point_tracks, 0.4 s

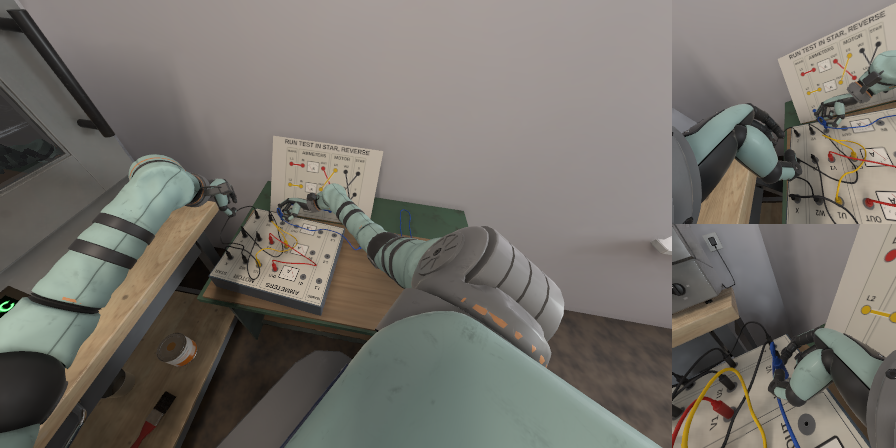R -193 -22 780, -70 72 -2, -60 -56 57, 2, tips 15 28 90, 18 47 92, 6 38 52. L -251 -41 562, 25 58 78, 24 74 -63, 11, tips 14 -22 90, 14 -57 92, 6 -36 62. Base. Head -46 46. Camera 698, 5 -66 -75
0: (303.8, 192.2, 0.783)
1: (281.1, 218.5, 0.774)
2: (278.3, 215.1, 0.787)
3: (0.015, 0.028, 0.090)
4: (0.018, 0.047, 0.092)
5: (0.006, 0.038, 0.052)
10: (200.9, 170.2, 0.469)
11: (234.7, 211.0, 0.552)
12: (235.1, 202.3, 0.572)
13: (0.014, -0.022, 0.090)
14: (0.014, -0.057, 0.092)
15: (0.006, -0.036, 0.062)
base: (0.000, 0.000, 0.000)
head: (-0.810, 0.802)

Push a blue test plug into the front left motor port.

0: (303.4, 192.6, 0.785)
1: (280.5, 218.5, 0.776)
2: (277.9, 215.4, 0.788)
3: (0.017, 0.038, 0.085)
4: (0.017, 0.037, 0.086)
10: (200.7, 170.2, 0.470)
11: (234.5, 210.9, 0.553)
12: (234.9, 202.3, 0.573)
14: (0.014, -0.056, 0.091)
15: (0.006, -0.037, 0.063)
head: (-0.808, 0.801)
